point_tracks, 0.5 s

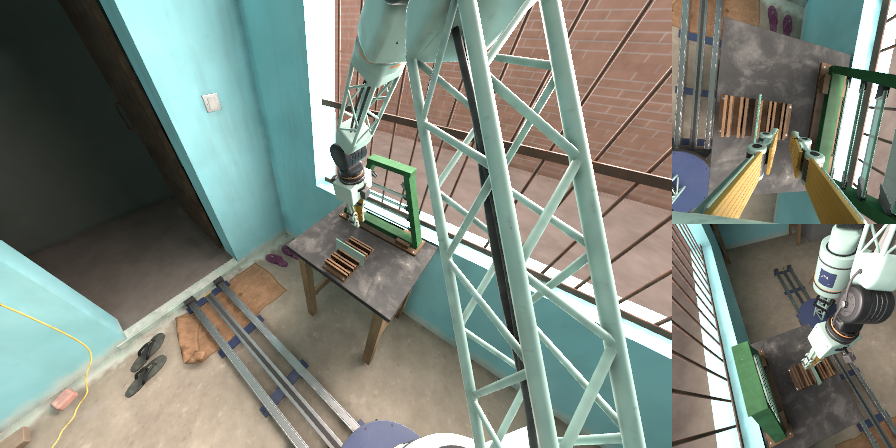R 91 -20 945, 16 59 79, 62 -68 38, 24. Base. Camera 848, 0 -74 -68
0: (354.1, 199.0, 0.850)
1: (353.6, 221.8, 0.937)
2: (359.7, 214.7, 0.954)
base: (0.000, 0.000, 0.000)

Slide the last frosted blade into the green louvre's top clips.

0: (351.0, 215.7, 0.893)
1: (346.6, 239.4, 0.962)
2: (352.7, 233.8, 0.986)
